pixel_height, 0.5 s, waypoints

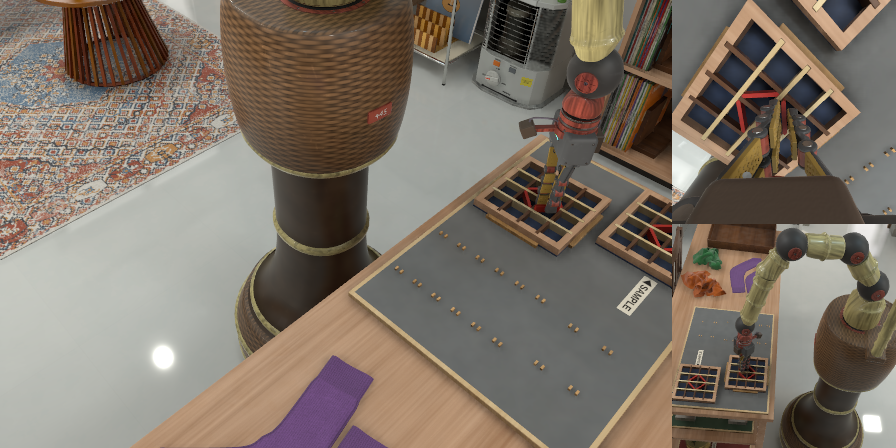R 401 788 833, 0 100 0, -2 1 -100, 9. Base. Camera 843, 0 71 70, 100 0 0

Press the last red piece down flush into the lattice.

R551197063500498500505 B500500500
